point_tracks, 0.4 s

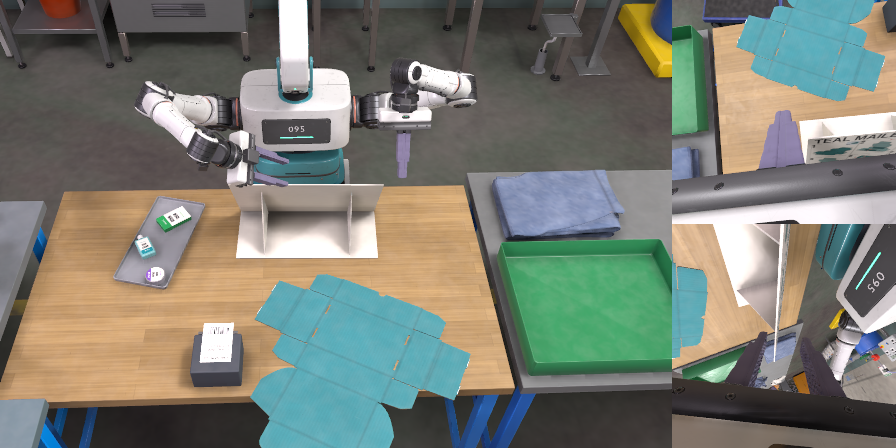R -140 -135 1698, 66 17 73, 2 -98 21, 50. L 171 -133 1681, 0 92 39, -100 3 -6, 0. Base. Camera 1491, 2 -67 -74
0: (246.7, 160.3, 1.610)
1: (280.8, 184.3, 1.691)
2: (281.9, 158.7, 1.705)
10: (402.8, 126.1, 1.634)
11: (397.2, 171.6, 1.680)
12: (404.9, 171.4, 1.681)
base: (0.000, 0.000, 0.000)

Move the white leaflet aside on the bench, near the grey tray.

0: (266.2, 172.4, 1.661)
1: (298.4, 192.6, 1.744)
2: (298.6, 172.0, 1.756)
10: (402.9, 126.1, 1.634)
11: (397.2, 171.6, 1.680)
12: (405.0, 171.4, 1.681)
